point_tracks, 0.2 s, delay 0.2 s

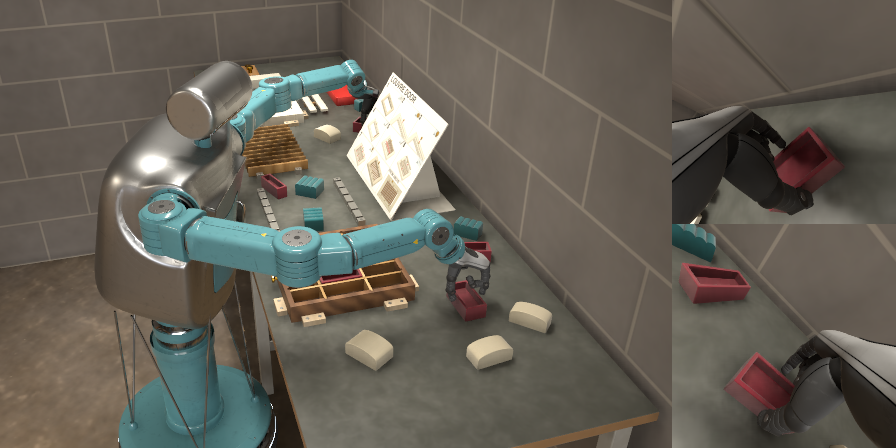R 293 152 1549, 2 86 52, 95 -17 25, 37, tips 15 11 124, 15 82 125, 6 44 74. L 113 -355 2393, 2 86 51, -43 47 -77, 44, tips 15 -6 125, 15 -86 126, 6 -44 74. Base. Camera 978, -2 -86 -52
0: (471.3, 246.2, 1.487)
1: (455.1, 294.0, 1.542)
2: (478.5, 289.0, 1.556)
3: (0.015, 0.011, 0.124)
4: (0.015, 0.082, 0.125)
5: (0.006, 0.044, 0.074)
10: (368.2, 85.8, 2.332)
11: (364.2, 122.7, 2.369)
12: (371.6, 116.2, 2.418)
13: (0.015, -0.006, 0.125)
14: (0.015, -0.086, 0.126)
15: (0.006, -0.044, 0.074)
base: (0.000, 0.000, 0.000)

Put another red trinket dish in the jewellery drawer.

0: (470.9, 248.3, 1.490)
1: (456.5, 295.6, 1.546)
2: (476.4, 291.3, 1.558)
3: (0.015, 0.015, 0.124)
4: (0.015, 0.075, 0.125)
10: (368.2, 86.9, 2.334)
11: (364.6, 123.3, 2.374)
12: (371.1, 117.6, 2.417)
13: (0.015, -0.010, 0.125)
14: (0.015, -0.079, 0.126)
15: (0.006, -0.044, 0.073)
